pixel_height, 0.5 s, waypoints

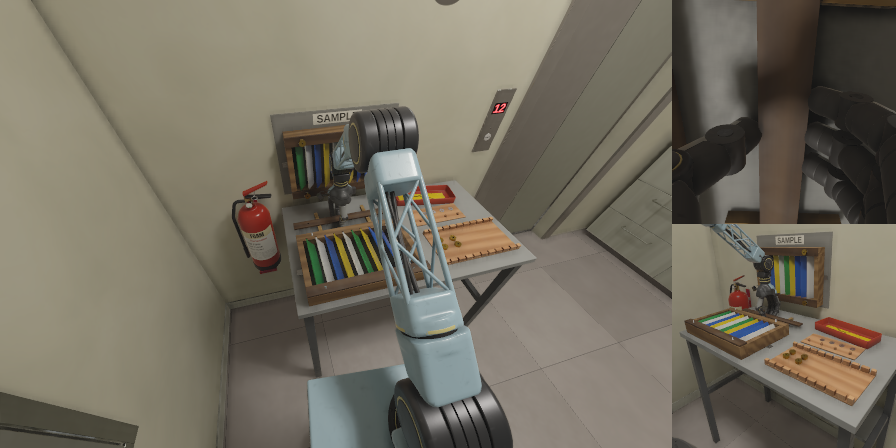R 19 768 834, 0 100 0, -25 0 97, 33, tips 0 -30 176, 30 26 178, 0 26 178, -30 27 178. Base. Camera 795, 0 70 71, 100 0 0

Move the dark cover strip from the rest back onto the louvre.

R339212047500500500485t500518494i500489497m500490497r500491497 B500500500
